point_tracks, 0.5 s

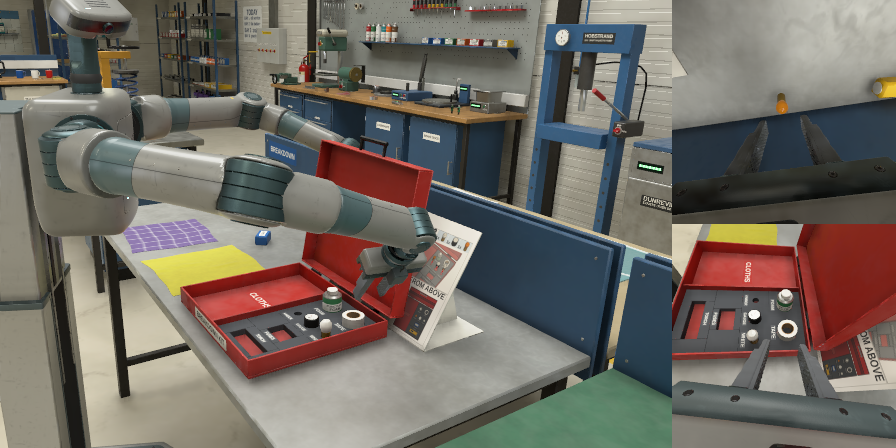R 74 148 1301, -27 53 81, 92 -10 37, 47. L 111 -4 1931, 29 83 48, -53 -27 80, 55. Base. Camera 1513, 2 -95 -31
0: (387.4, 264.6, 1.204)
1: (355.0, 292.3, 1.289)
2: (382.4, 288.1, 1.313)
10: (358.9, 190.1, 1.873)
11: (362.4, 218.6, 1.961)
12: (375.7, 224.8, 1.901)
base: (0.000, 0.000, 0.000)

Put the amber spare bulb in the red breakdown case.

0: (387.4, 264.5, 1.204)
1: (355.0, 292.3, 1.289)
2: (382.5, 288.1, 1.313)
10: (358.3, 207.5, 1.889)
11: (362.6, 235.2, 1.973)
12: (374.7, 241.2, 1.918)
